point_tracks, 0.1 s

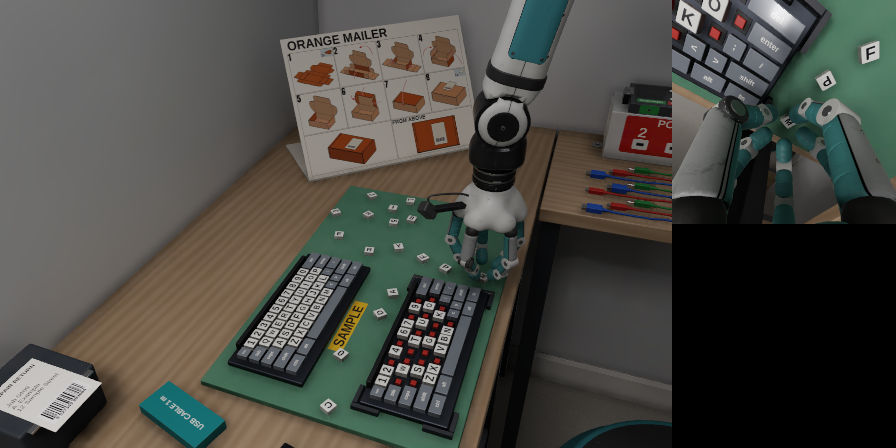R 232 64 931, 4 83 55, 68 -43 60, 28, tips 0 -23 146, 21 -7 146, 13 17 146, -12 17 146, -20 -7 146. Camera 625, -4 -83 -55
0: (490.1, 198.6, 0.865)
1: (474.3, 271.1, 0.917)
2: (490.3, 256.9, 0.945)
3: (0.000, -0.023, 0.146)
4: (0.021, -0.007, 0.146)
5: (0.013, 0.017, 0.146)
6: (-0.012, 0.017, 0.146)
7: (-0.020, -0.007, 0.146)

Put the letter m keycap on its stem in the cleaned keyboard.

0: (491.5, 201.3, 0.875)
1: (475.7, 272.5, 0.928)
2: (492.1, 258.3, 0.956)
4: (0.021, -0.006, 0.146)
5: (0.013, 0.018, 0.146)
6: (-0.013, 0.018, 0.147)
7: (-0.021, -0.007, 0.146)
